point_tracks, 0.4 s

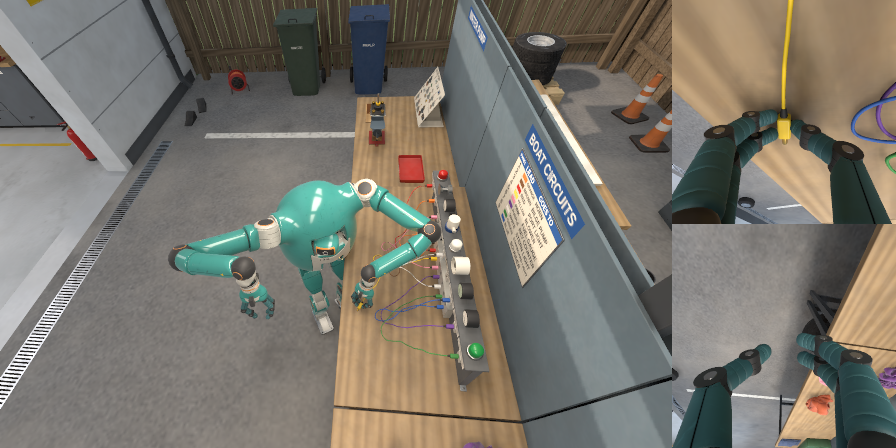R -265 318 1102, 8 78 62, 99 -14 4, 28, tips 0 -23 145, 12 22 147, -12 22 147. L 116 374 1455, -9 72 69, 81 46 -37, 12, tips 0 15 146, 12 -15 147, -12 -13 147. Base. Camera 2197, -7 -62 -78
0: (251.8, 291.1, 1.028)
1: (253.4, 314.0, 1.101)
2: (266.9, 311.9, 1.103)
3: (0.000, -0.023, 0.145)
4: (0.012, 0.022, 0.147)
5: (-0.012, 0.022, 0.147)
10: (364.0, 288.3, 1.372)
11: (362.8, 305.1, 1.449)
12: (357.0, 301.2, 1.460)
13: (0.000, 0.015, 0.146)
14: (0.012, -0.015, 0.147)
15: (-0.012, -0.013, 0.147)
base: (0.000, 0.000, 0.000)

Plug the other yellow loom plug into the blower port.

0: (251.9, 291.3, 1.027)
1: (253.5, 314.1, 1.101)
2: (267.0, 312.1, 1.103)
3: (0.000, -0.022, 0.146)
5: (-0.012, 0.023, 0.147)
10: (364.4, 288.7, 1.375)
11: (362.2, 304.8, 1.453)
12: (358.6, 302.5, 1.461)
13: (0.000, -0.016, 0.129)
14: (0.012, 0.008, 0.136)
15: (-0.012, 0.012, 0.135)
